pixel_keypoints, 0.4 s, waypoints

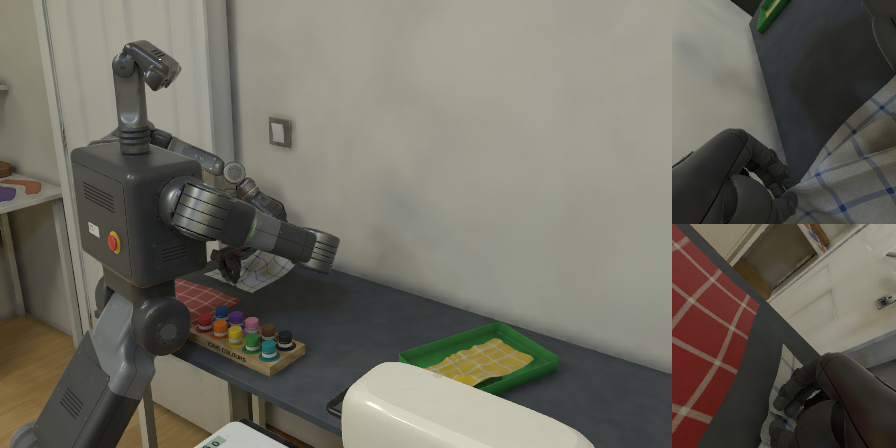R -300 159 1919, 9 84 53, -71 -32 63, 10, tips 16 37 121, 21 61 124, 4 63 124, -12 63 122, -27 65 109. L -192 34 2027, 17 81 56, -85 -16 50, 0, tips 16 -42 122, 20 -57 125, 4 -56 125, -12 -51 122, -27 -53 109. Base. Camera 831, 0 -94 -35

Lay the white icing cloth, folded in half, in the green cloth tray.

R391531498400583500396579497t501506500i500494499m500496499r500495500l500495500 L428466500433514501440516499t500492497i500507498m500503499r500500500l500499500 B500500500
